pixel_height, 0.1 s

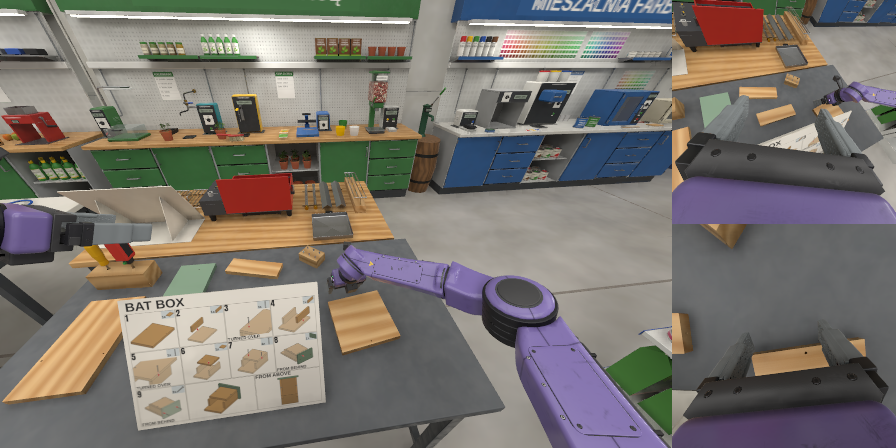R 27 617 504, -11 92 38, 96 0 27, 90. L -363 225 308, 35 55 76, 92 -7 -38, 94. Base. Head 0 35. Camera 670, 0 58 82, 100 0 0

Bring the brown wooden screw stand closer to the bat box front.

R343288036 L122226446 B500500500
